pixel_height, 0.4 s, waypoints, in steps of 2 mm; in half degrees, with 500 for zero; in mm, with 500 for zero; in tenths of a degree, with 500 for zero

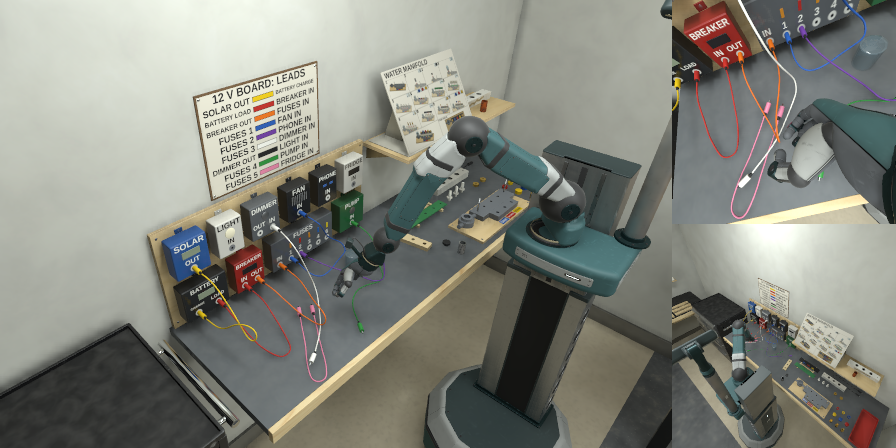R -6 988 1042, -52 60 -61, -21 60 77, 11, tips 17 29 106, 18 65 108, 7 44 74. Base. Camera 1951, 0 57 82, 100 0 0

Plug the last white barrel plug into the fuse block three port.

R321329449542433520501t500500500i500500500m500500499 B500500500
